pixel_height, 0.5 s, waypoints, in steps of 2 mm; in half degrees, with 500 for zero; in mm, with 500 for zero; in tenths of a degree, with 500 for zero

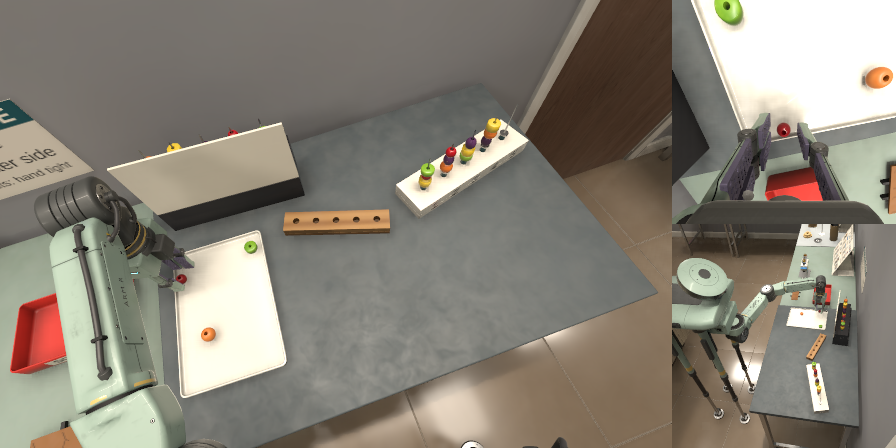R -366 585 223, 0 100 0, 6 0 -100, 34. Base. Camera 1486, -8 88 48, 100 10 0

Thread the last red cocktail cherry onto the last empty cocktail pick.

R180275445500500500481 B500500500
